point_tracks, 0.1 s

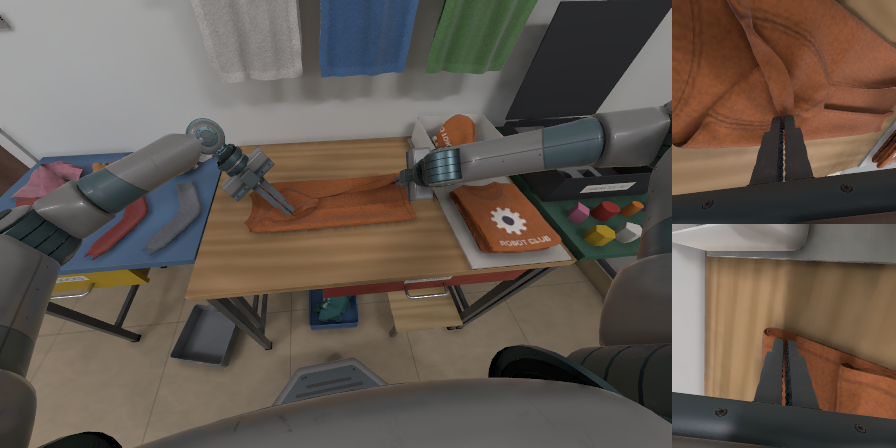R 203 -136 750, -8 -7 99, 8 99 8, 5. L -135 -42 665, 58 57 58, 70 -72 1, 4. Base. Camera 540, 0 -61 -79
0: (414.7, 175.1, 0.631)
1: (398.8, 176.1, 0.749)
2: (399.2, 184.0, 0.751)
10: (253.7, 179.3, 0.595)
11: (289.9, 205.1, 0.665)
12: (284.0, 211.2, 0.665)
base: (0.000, 0.000, 0.000)

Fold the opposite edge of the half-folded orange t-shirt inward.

0: (414.1, 171.9, 0.631)
1: (398.6, 175.6, 0.751)
2: (399.4, 184.6, 0.751)
10: (255.1, 178.9, 0.592)
11: (290.6, 204.7, 0.666)
12: (283.3, 212.0, 0.665)
